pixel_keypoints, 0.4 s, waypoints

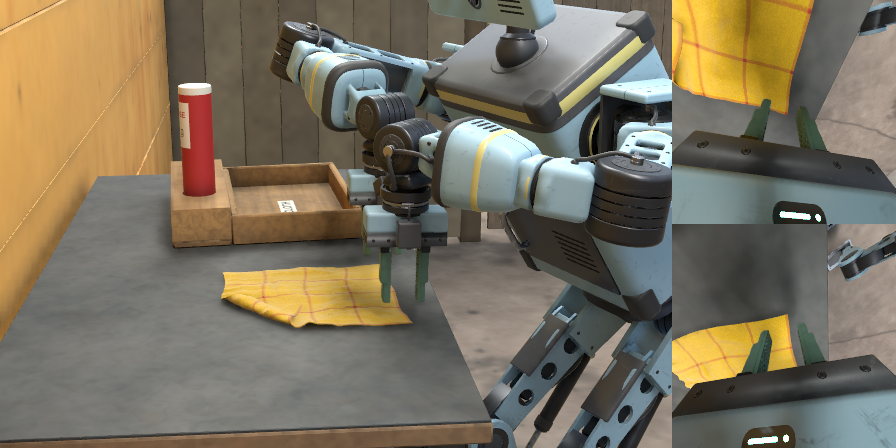R 74 35 1774, -1 96 27, 100 -2 8, 37. L 94 95 1564, -1 96 28, 100 -1 8, 37. Base. Camera 572, -1 -96 -28

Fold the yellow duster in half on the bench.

R547450503528560503562560503 L567507506583630505544630505 B500500500
